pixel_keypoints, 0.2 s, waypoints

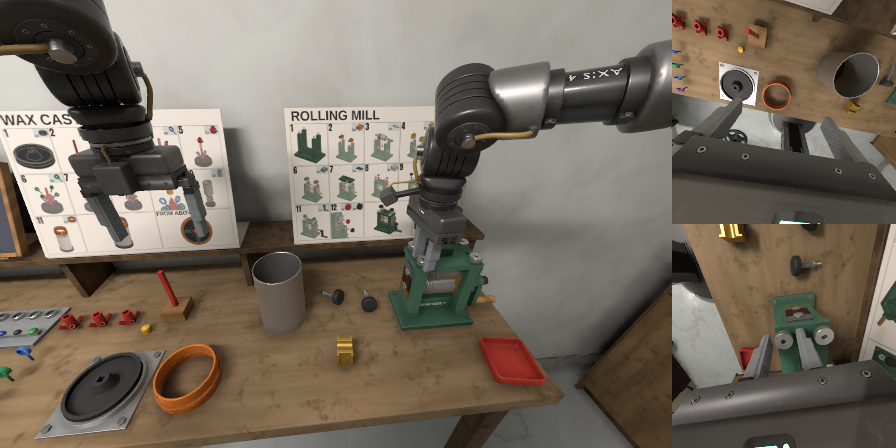R 173 67 494, 0 85 52, -20 -51 84, 34. L -267 9 382, 0 85 52, 100 -5 8, 110. Base. Camera 498, 0 -85 -52

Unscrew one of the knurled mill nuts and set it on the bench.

R599468500585561503587538498 L291389501 B500500500
